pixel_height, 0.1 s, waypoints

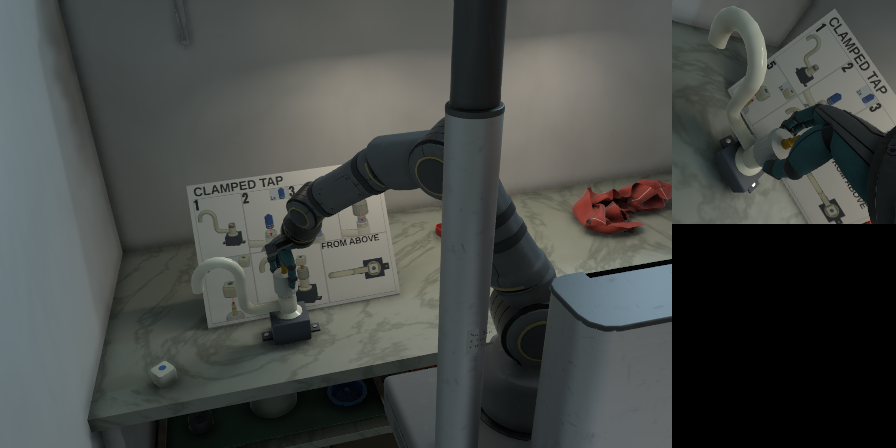R -132 609 961, 0 100 -2, -52 2 85, 38, tips 12 13 104, 20 64 105, 5 64 105. Base. Camera 742, -3 46 89, 100 6 0

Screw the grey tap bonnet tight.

R284276135502619498486t501515497i499490498m500491498 B500500500
